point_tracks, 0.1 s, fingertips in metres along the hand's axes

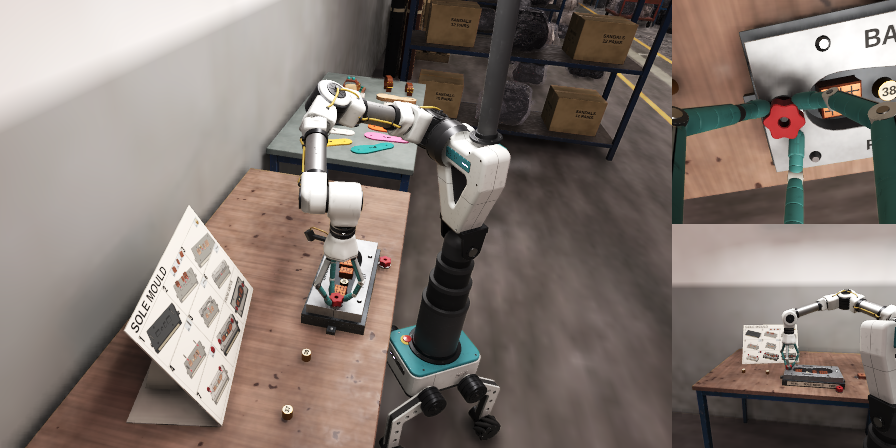R 0 189 1212, -7 83 55, 79 -29 54, 29, tips 0 -21 198, 21 2 198, -9 20 198. Base. Camera 900, 7 -84 -55
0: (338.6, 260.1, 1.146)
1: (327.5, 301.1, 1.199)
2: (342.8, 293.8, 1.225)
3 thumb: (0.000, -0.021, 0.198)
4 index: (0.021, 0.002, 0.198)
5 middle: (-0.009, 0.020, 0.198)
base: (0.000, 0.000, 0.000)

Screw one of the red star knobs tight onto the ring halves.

0: (338.7, 259.7, 1.146)
1: (329.8, 299.3, 1.203)
2: (340.8, 295.0, 1.219)
3 thumb: (0.001, 0.002, 0.190)
4 index: (-0.015, 0.003, 0.186)
5 middle: (0.003, -0.018, 0.186)
